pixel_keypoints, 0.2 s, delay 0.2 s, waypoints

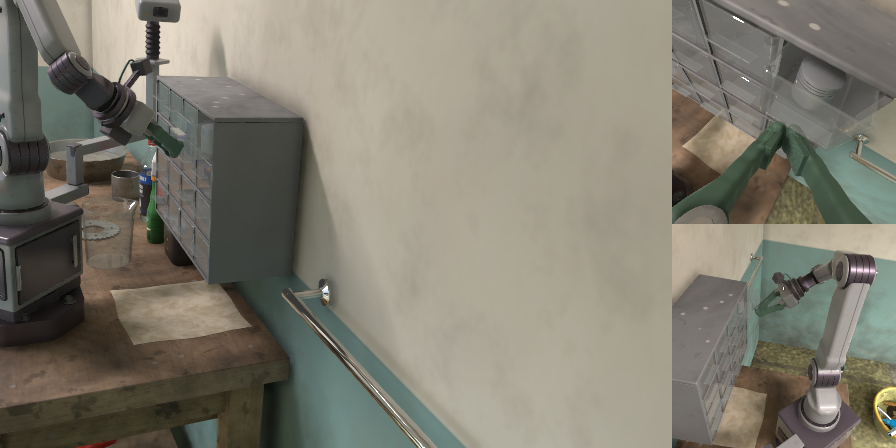R -276 -130 1162, 49 40 77, 72 30 -62, 0. Camera 703, 10 -93 -34

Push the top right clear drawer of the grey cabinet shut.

R298327510346382509353386509
